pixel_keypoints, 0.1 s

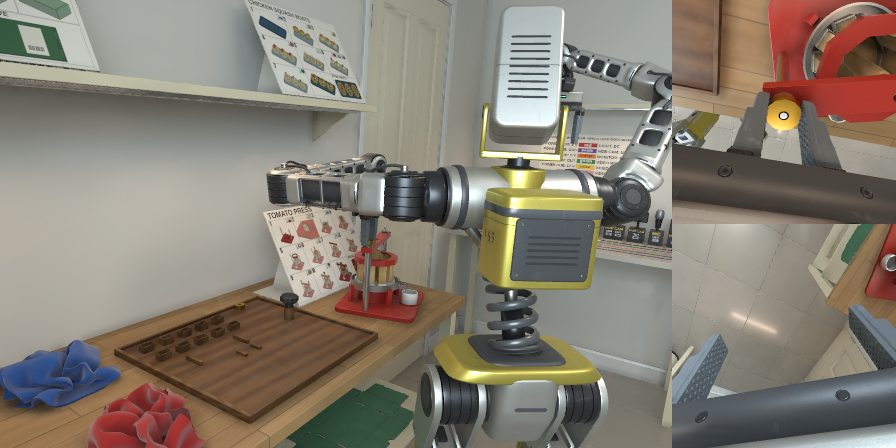R 578 -228 1286, -4 98 20, -100 -3 -8, 110. L 90 45 1340, -4 98 20, 58 -14 80, 27. Base. Camera 522, 4 -98 -20

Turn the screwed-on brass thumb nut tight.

R720302500 L534459499535522496528525503 B500500500
